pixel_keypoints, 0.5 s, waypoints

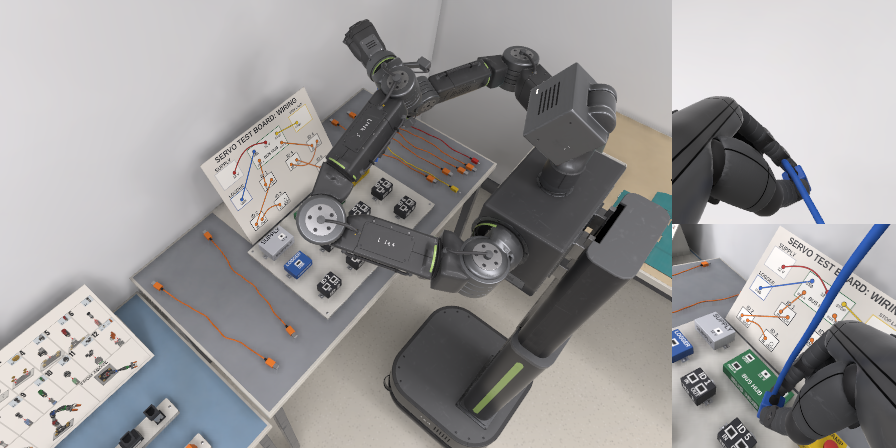R 105 -192 1312, -6 82 57, -95 -23 23, 3, tips 13 26 104, 14 46 106, 6 38 53, -9 34 48, -18 34 44. L 47 -404 1036, -27 -38 89, 44 77 46, 2, tips 14 -28 105, 13 -48 106, 5 -38 53, -9 -36 47, -18 -35 43. Base. Camera 2067, -2 -55 -84

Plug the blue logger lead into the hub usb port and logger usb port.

R540333497539396498533395497t502520493i504481491m500500500r500500500l500500500 L536224494519227494516217497t503481493i504519491r500500500l501501501 B500619501
